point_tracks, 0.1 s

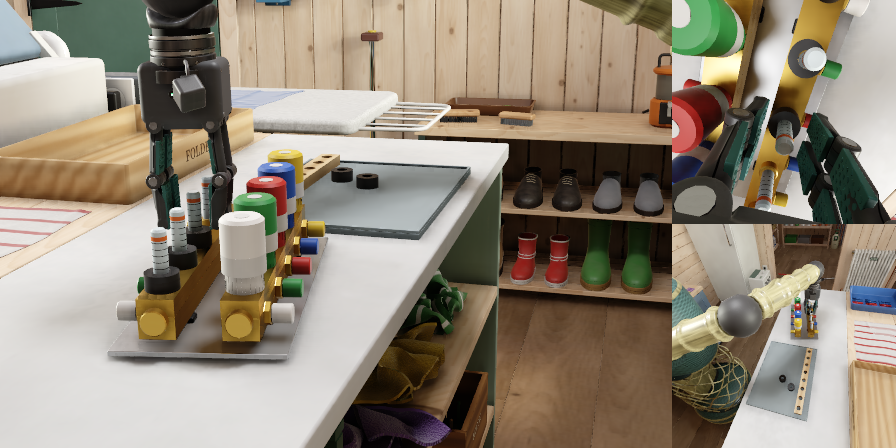R -144 -18 978, 3 96 27, -100 1 10, 40. Camera 350, -2 -96 -28
0: (184.7, 86.7, 0.945)
1: (222.5, 204.8, 0.975)
2: (164.7, 205.2, 0.981)

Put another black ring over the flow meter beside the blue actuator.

0: (188.8, 45.9, 0.945)
1: (226.7, 165.2, 0.976)
2: (168.6, 166.1, 0.980)
